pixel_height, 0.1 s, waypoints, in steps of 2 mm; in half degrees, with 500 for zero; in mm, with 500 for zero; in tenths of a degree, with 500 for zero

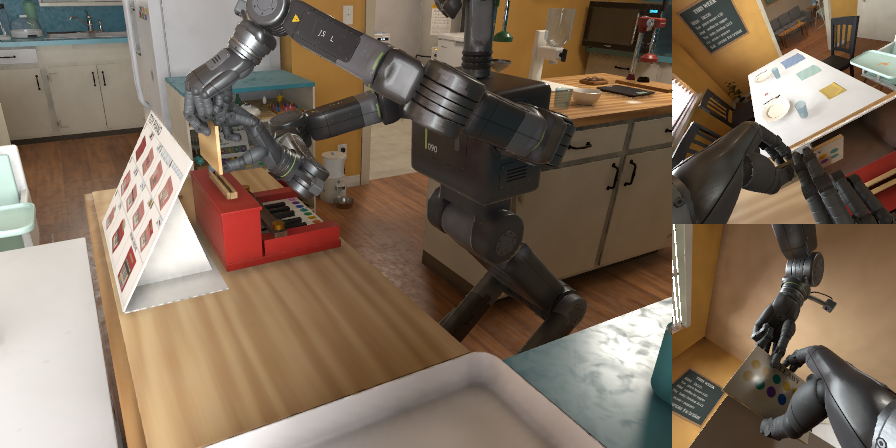R -222 270 933, -89 0 -46, 1 -100 -1, 83, tips 18 0 124, 21 98 125, 5 97 125, -10 40 66, -22 39 60. L -215 233 902, -9 98 20, 89 -1 45, 1, tips 15 -39 124, 24 -55 125, 6 -55 125, -10 -41 57, -21 -40 52. Base. Camera 1416, 0 42 91, 100 -1 0

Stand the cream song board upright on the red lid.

R212141573501500499504t501498500i500504500m500502500r500500500l500500500 L210124592499500500499t502486495i498508497m500506497r500500500l500500500 B500500500
